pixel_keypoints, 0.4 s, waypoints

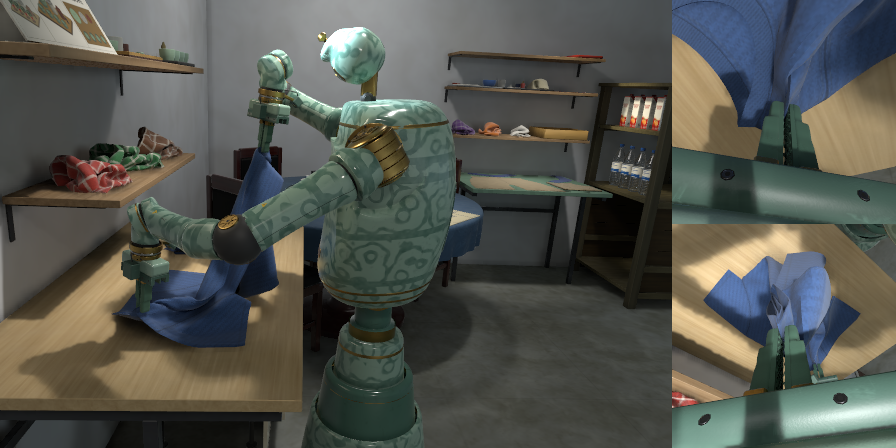R -195 -205 1373, -18 95 25, 77 30 -56, 4. L -439 186 1161, -15 95 26, 80 27 -53, 4. Base. Camera 1397, 5 -96 -26

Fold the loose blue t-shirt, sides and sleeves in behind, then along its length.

R432315516420378513424380517 L312521478309599480304594476 B500500500
